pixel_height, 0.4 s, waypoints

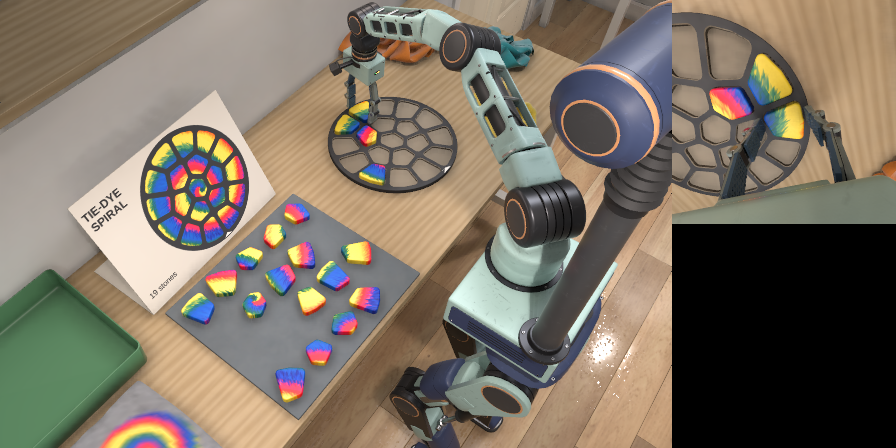R 73 1188 1281, 0 100 0, -67 0 74, 70. Base. Camera 1224, 0 80 60, 100 0 0

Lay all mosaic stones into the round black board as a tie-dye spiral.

R361105045500500500500 B500500500
